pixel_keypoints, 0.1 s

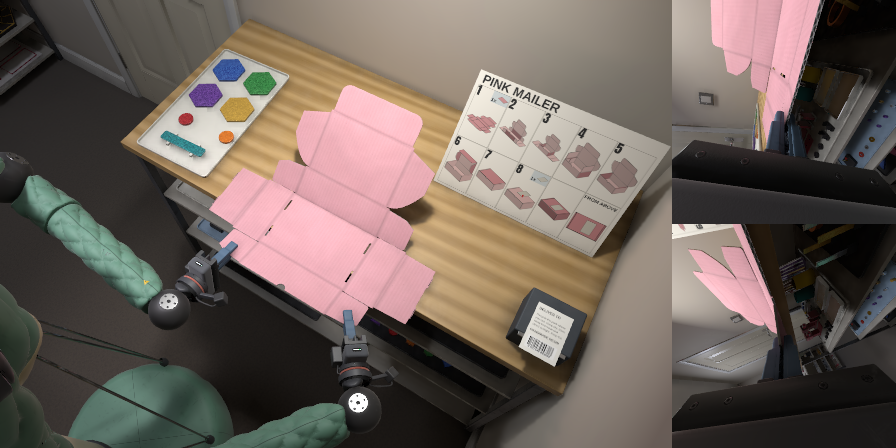R 26 209 1125, -10 -77 63, -11 64 76, 2. L -252 59 1213, 53 -61 58, -10 64 76, 2. Base. Camera 1095, -2 -48 -87

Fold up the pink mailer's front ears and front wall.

R521698480512629501511636494 L363568478396535494397528501 B500500500
